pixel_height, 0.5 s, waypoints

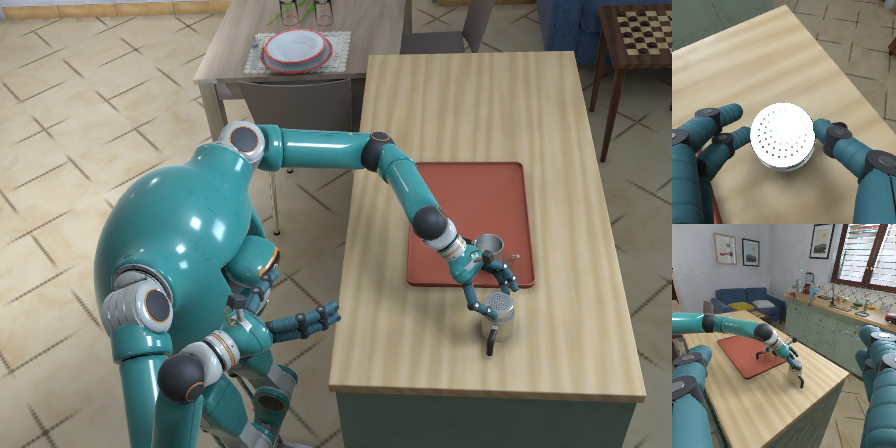R -145 962 809, 72 7 69, 69 -14 -71, 126, tips 0 -75 146, 12 74 147, -12 74 147. L 234 1309 1051, 60 72 -35, -58 10 -81, 57, tips 0 34 146, 12 -44 147, -12 -35 147. Base. Camera 1415, -6 70 71, 100 9 0

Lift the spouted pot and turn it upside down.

R299293454500500500500 L498301102501500500526t500516500i500500500m500488499 B500500500
